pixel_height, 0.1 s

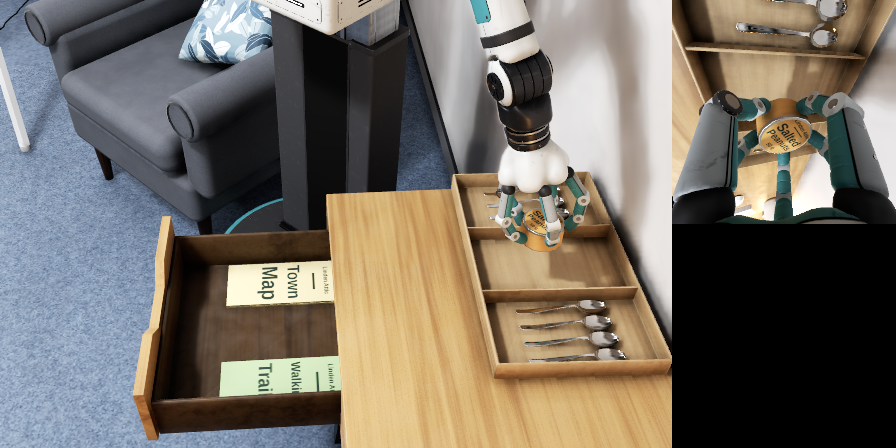R 318 768 809, 27 95 -17, 63 -31 -71, 59, tips 0 -38 146, 35 -12 146, 22 30 146, -22 30 146, -35 -12 146. Camera 1008, 0 69 73, 100 0 0

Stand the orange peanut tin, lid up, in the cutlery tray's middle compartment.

R555235215500499500485t500517493i480507492m487481491r515481490l522506491
